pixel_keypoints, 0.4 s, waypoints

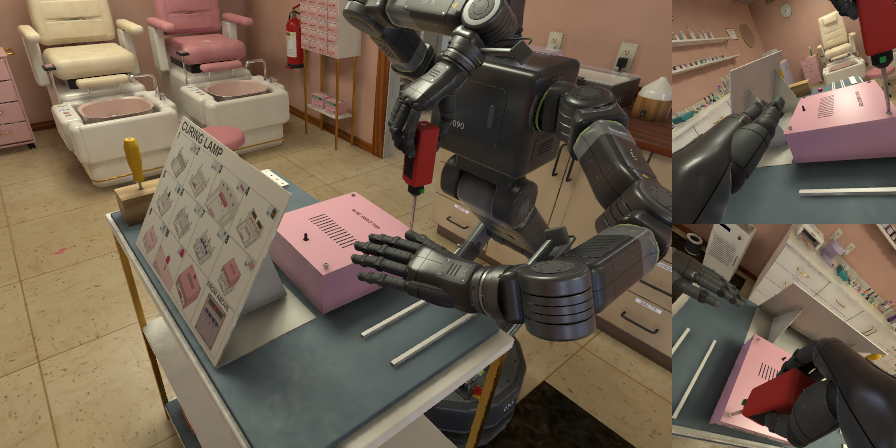R 149 -133 767, -4 83 55, -91 20 -37, 36, tips 14 21 124, 21 71 125, 3 72 125, -13 70 121, -28 67 109. L 120 97 661, -20 46 86, 79 60 -13, 30, tips 55 -104 74, 27 -144 97, 4 -154 102, -18 -145 98, -40 -122 85. Base. Camera 577, 2 -85 -53

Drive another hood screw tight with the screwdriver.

R595284504594386501574391508t503542484i500477493m500488496r501495499l500500500 L614549500t500500500i500501500m500500500r500500500l500500500 B500500500
